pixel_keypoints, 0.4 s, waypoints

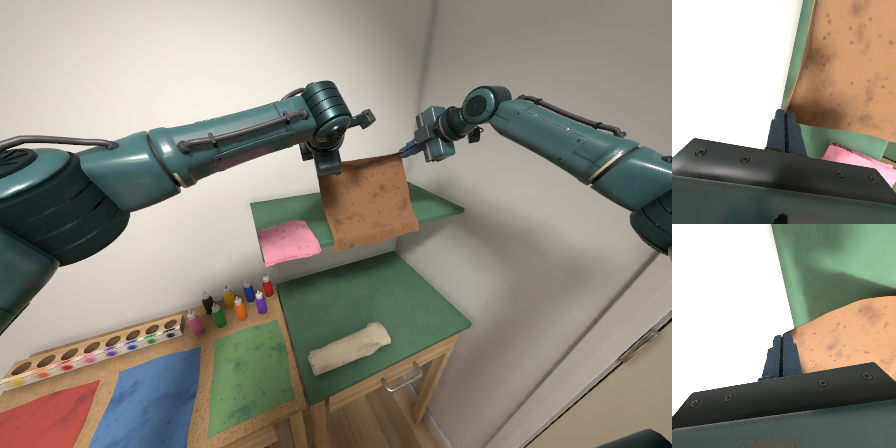R 185 -191 597, -44 13 89, 21 98 -4, 2. L -30 -143 522, -7 7 100, 21 98 -5, 2. Base. Head -12 30. Camera 1461, 0 -87 -50

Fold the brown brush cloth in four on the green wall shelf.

R595369563561397552562404552 L483386576484420559482412559 E500500
